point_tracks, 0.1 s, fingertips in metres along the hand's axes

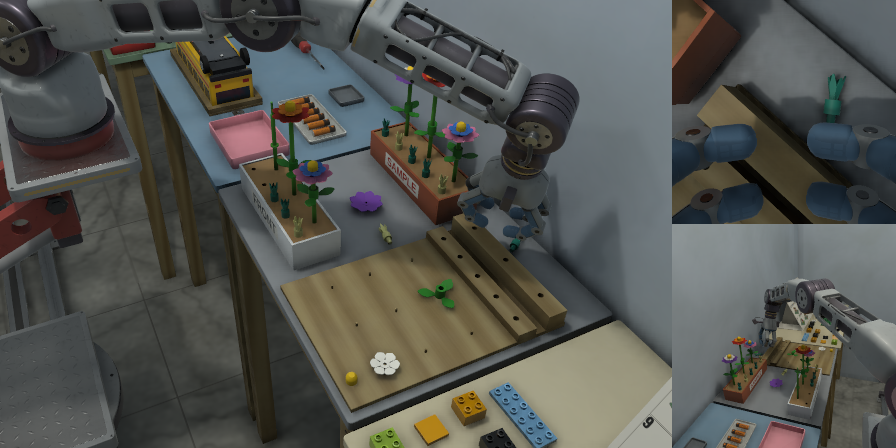R 254 -5 1043, -2 53 85, 92 35 -20, 25, tips 19 -21 130, 18 20 130, -18 20 130, -18 -20 130. Base. Camera 734, 0 -77 -64
0: (515.4, 175.0, 0.941)
1: (482.6, 215.0, 1.048)
2: (510.3, 225.0, 1.039)
3 thumb: (0.019, -0.021, 0.130)
4 index: (0.018, 0.020, 0.130)
5 middle: (-0.018, 0.020, 0.130)
6 ring: (-0.018, -0.020, 0.130)
base: (0.000, 0.000, 0.000)

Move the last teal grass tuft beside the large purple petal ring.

0: (515.0, 175.6, 0.940)
1: (484.5, 213.3, 1.049)
2: (512.7, 224.5, 1.038)
3 thumb: (0.019, -0.021, 0.131)
4 index: (0.018, 0.021, 0.131)
5 middle: (-0.018, 0.022, 0.131)
6 ring: (-0.018, -0.022, 0.131)
